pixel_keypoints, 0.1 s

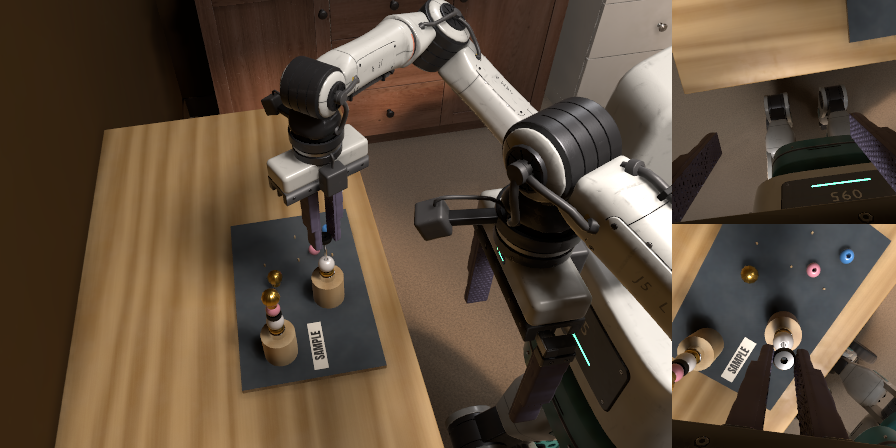R -17 17 871, 4 68 73, 83 -44 36, 22. L 166 125 598, 4 68 73, -16 -72 68, 128. Base. Camera 807, -4 -68 -73

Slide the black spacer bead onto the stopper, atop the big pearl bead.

R483431503479525506495513500 L683573500
